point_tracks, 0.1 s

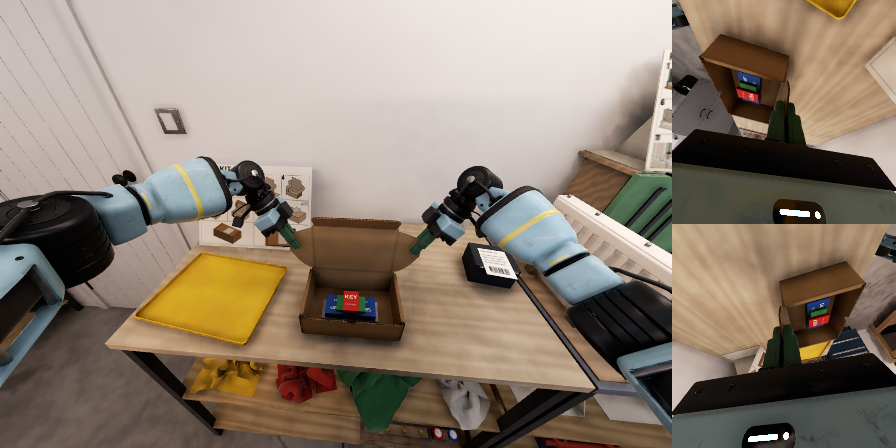R 208 65 589, -51 72 47, -7 51 -86, 2. L -108 52 610, 51 76 41, 7 -51 86, 2. Base. Head 5 35. Camera 1404, 0 -82 -57
0: (448.4, 214.0, 0.533)
1: (413.2, 245.1, 0.599)
2: (415.1, 250.2, 0.580)
10: (267.4, 207.5, 0.561)
11: (296.1, 239.8, 0.620)
12: (294.4, 244.5, 0.601)
base: (0.000, 0.000, 0.000)
head: (0.087, 0.611)

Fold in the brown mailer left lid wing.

0: (449.4, 215.4, 0.527)
1: (413.8, 246.2, 0.595)
2: (415.1, 250.8, 0.578)
10: (266.3, 208.9, 0.554)
11: (295.3, 240.7, 0.616)
12: (294.1, 245.1, 0.599)
